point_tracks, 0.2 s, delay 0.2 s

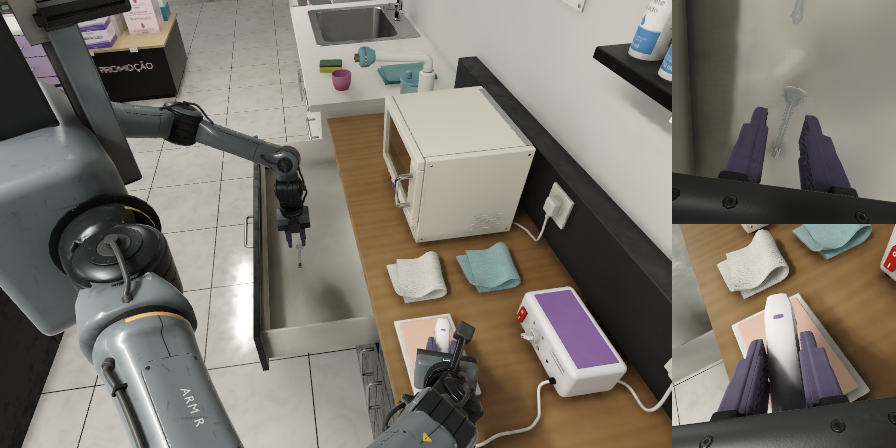R 195 228 800, 19 -13 97, 98 11 -17, 29. L -122 54 1351, 4 73 68, 99 -12 7, 30. Base. Camera 1700, -4 -73 -68
0: (444.8, 378.5, 0.683)
1: (427.4, 344.9, 0.804)
2: (454.8, 349.3, 0.796)
10: (291.4, 211.5, 1.270)
11: (303.7, 239.4, 1.353)
12: (287.6, 241.4, 1.350)
base: (0.000, 0.000, 0.000)

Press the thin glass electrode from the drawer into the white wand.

0: (444.6, 378.3, 0.683)
1: (435.4, 346.0, 0.802)
2: (446.5, 347.8, 0.798)
10: (289.8, 194.0, 1.330)
11: (302.8, 221.6, 1.414)
12: (284.7, 223.7, 1.410)
